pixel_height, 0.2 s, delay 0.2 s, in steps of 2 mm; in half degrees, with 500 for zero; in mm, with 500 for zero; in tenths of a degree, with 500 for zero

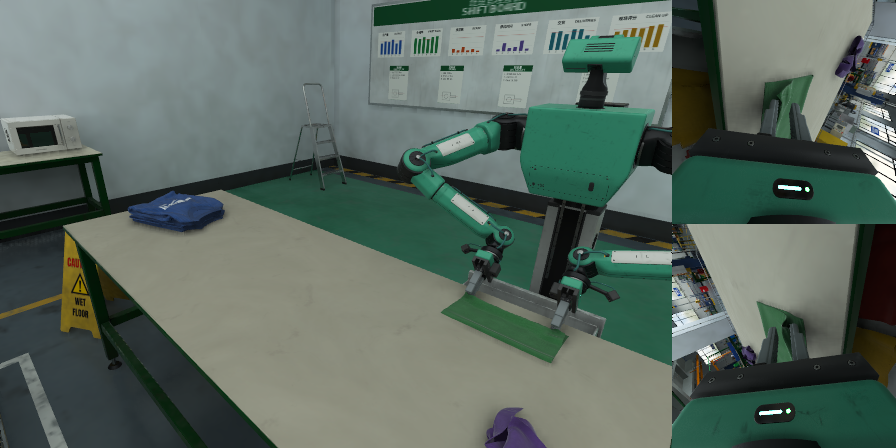R 418 631 1022, -56 60 -58, 41 80 43, 19. L 592 630 855, -56 59 -58, -40 -80 -44, 18. Base. Camera 1459, 0 37 93, 100 0 0

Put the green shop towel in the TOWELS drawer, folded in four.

R475284418506500494505 L559316418506500494506 B500500500
